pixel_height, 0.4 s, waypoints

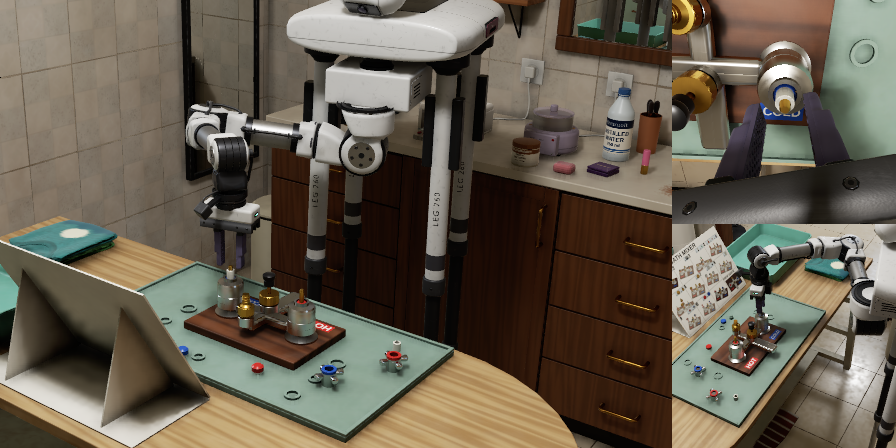R -189 789 1797, 0 100 0, -95 0 32, 32. Base. Camera 935, 1 36 93, 100 -3 0

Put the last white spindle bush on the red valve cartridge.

R258245187500500500500
